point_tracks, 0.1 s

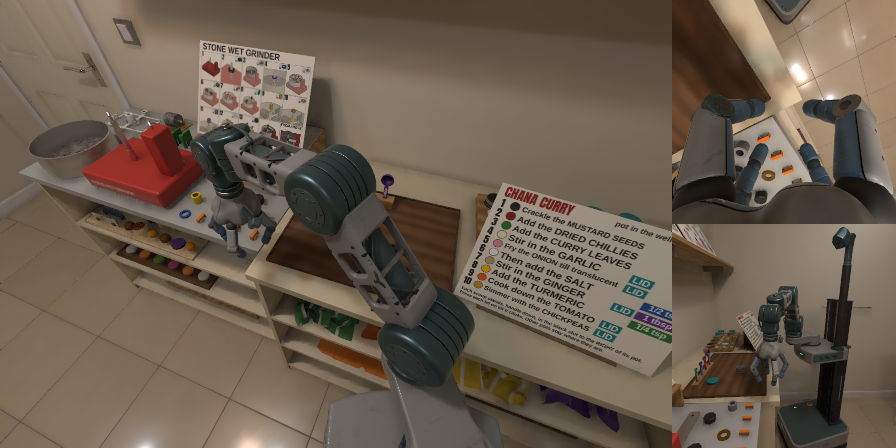R -226 34 768, 0 67 74, -100 -6 5, 73, tips 0 -46 157, 46 0 157, 0 46 158, -46 0 158. Base. Head 5 48. Camera 1567, 0 -67 -74
0: (234.0, 202.4, 0.679)
1: (263.8, 237.6, 0.766)
2: (227.4, 235.5, 0.770)
3: (0.000, -0.046, 0.157)
4: (0.046, 0.000, 0.157)
5: (0.000, 0.046, 0.158)
6: (-0.046, 0.000, 0.158)
base: (0.000, 0.000, 0.000)
head: (0.089, 0.837)

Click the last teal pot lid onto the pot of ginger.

0: (234.2, 202.2, 0.680)
1: (264.0, 237.5, 0.767)
2: (227.6, 235.3, 0.771)
5: (0.000, 0.046, 0.157)
6: (-0.046, 0.000, 0.157)
base: (0.004, 0.000, -0.018)
head: (0.087, 0.836)
